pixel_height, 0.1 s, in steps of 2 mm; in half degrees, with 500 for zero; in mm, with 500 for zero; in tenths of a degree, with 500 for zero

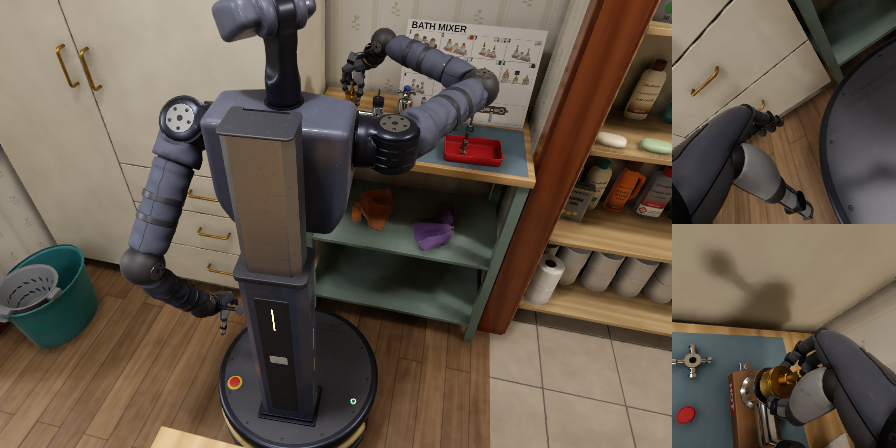R 60 700 1349, 0 100 0, -65 0 76, 21, tips 14 21 124, 16 71 125, 6 44 64, -10 42 57, -22 41 52. L -334 1264 902, 0 100 0, -16 0 -99, 96, tips 15 12 123, 21 -106 124, 4 -106 125, -13 -107 122, -28 -104 102. Base. Camera 1673, 1 68 73, 100 -1 0

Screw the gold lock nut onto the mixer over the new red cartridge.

R351093486500546500485t504519496i502482495m500500499r500500500l500500500 L228315204 B500500500
